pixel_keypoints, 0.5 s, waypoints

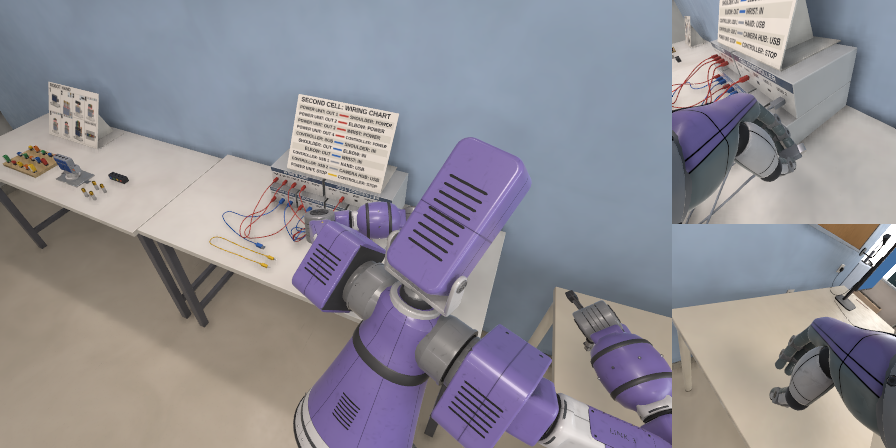R 666 311 976, 4 65 76, 99 -10 3, 25, tips 15 27 124, 24 67 125, 7 66 125, -10 41 66. L 243 9 1396, 32 46 83, 67 51 -54, 12, tips 15 -34 124, 24 -61 125, 6 -61 125, -10 -43 56. Base. Camera 1113, -3 -72 -69

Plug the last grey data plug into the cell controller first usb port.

R783649500749682500768679500t500500500i500499500m500500500r500500500 L526453530529487528525484521t502480493i498510496m500510495r500500500 B500500500
